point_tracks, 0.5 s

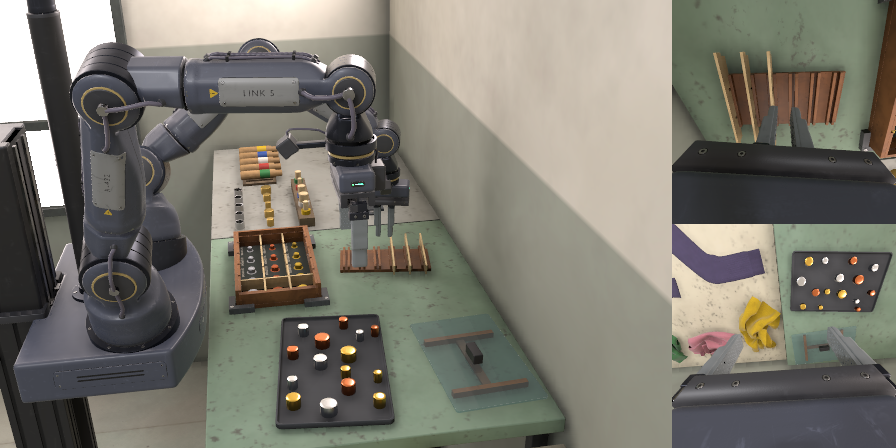R 24 21 1066, 3 90 43, -13 -42 90, 110. L 111 15 1716, 2 90 43, -99 -3 12, 16. Base. Camera 840, -3 -90 -43
0: (350.2, 158.7, 1.015)
1: (359.2, 258.7, 1.008)
2: (345.3, 218.7, 1.125)
10: (383.5, 181.1, 1.665)
11: (375.5, 229.1, 1.719)
12: (391.0, 229.7, 1.714)
base: (0.000, 0.000, 0.000)

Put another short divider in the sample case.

0: (350.2, 158.7, 1.015)
1: (359.1, 258.7, 1.008)
2: (345.2, 218.7, 1.125)
10: (391.8, 191.6, 1.686)
11: (383.8, 239.1, 1.738)
12: (399.3, 238.9, 1.737)
